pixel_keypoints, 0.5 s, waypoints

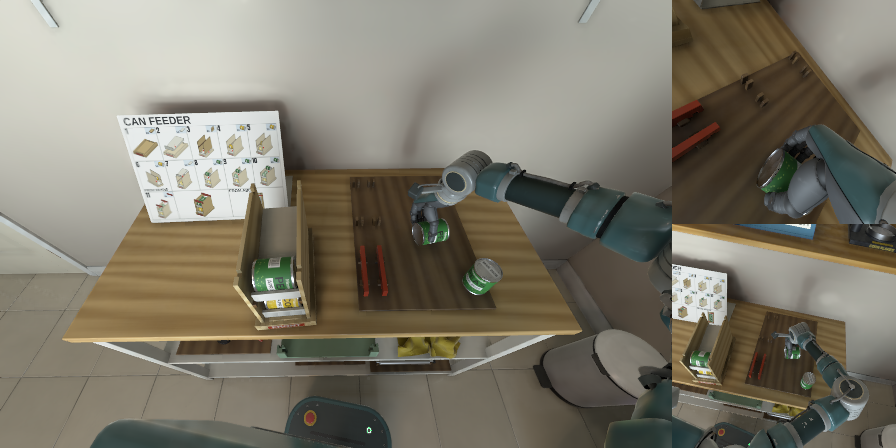R 239 16 690, 10 85 52, -25 -49 84, 57, tips 16 10 125, 21 82 126, 4 82 125, -13 81 121, -27 77 109. Base. Head 9 52. Camera 1444, 0 -62 -79

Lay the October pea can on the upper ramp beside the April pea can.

R544386282548477293540460296t502539491i500476496m500488498r501494499l500500500 B500500500
